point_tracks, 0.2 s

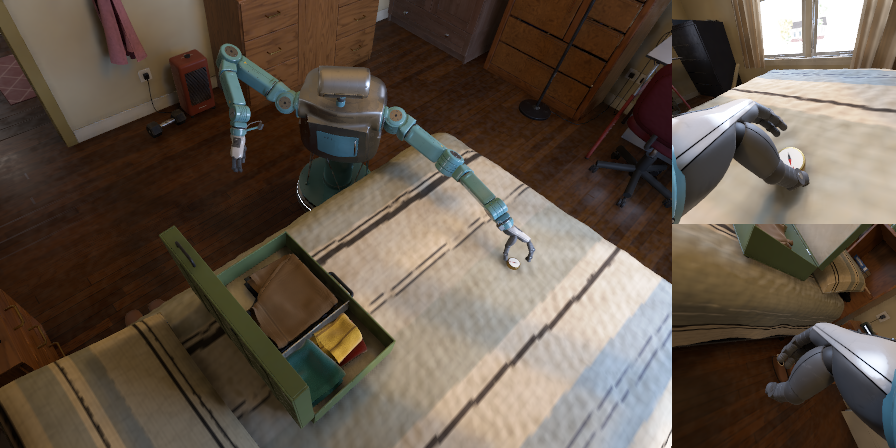R -410 -256 1832, -7 56 83, -18 81 -56, 36, tips 15 21 124, 21 72 125, 4 72 125. L 722 135 1687, -2 96 28, -100 -4 5, 73, tips 15 -3 124, 21 -91 125, 4 -90 125. Base. Camera 1409, 7 -61 -79
0: (236.7, 144.2, 1.732)
1: (242.1, 159.2, 1.847)
2: (238.1, 168.7, 1.816)
3: (0.015, 0.021, 0.124)
4: (0.021, 0.072, 0.125)
5: (0.004, 0.072, 0.125)
10: (520.5, 228.1, 1.654)
11: (504.4, 256.5, 1.689)
12: (528.0, 257.4, 1.685)
13: (0.015, -0.003, 0.124)
14: (0.021, -0.091, 0.125)
15: (0.004, -0.090, 0.125)
base: (0.000, 0.000, 0.000)

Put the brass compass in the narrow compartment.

0: (236.6, 144.2, 1.732)
1: (242.2, 159.2, 1.847)
2: (238.1, 168.8, 1.816)
3: (0.015, 0.020, 0.125)
5: (0.005, 0.072, 0.125)
10: (520.4, 228.3, 1.655)
11: (504.2, 256.6, 1.690)
12: (528.0, 257.6, 1.686)
13: (0.015, -0.002, 0.124)
15: (0.004, -0.091, 0.125)
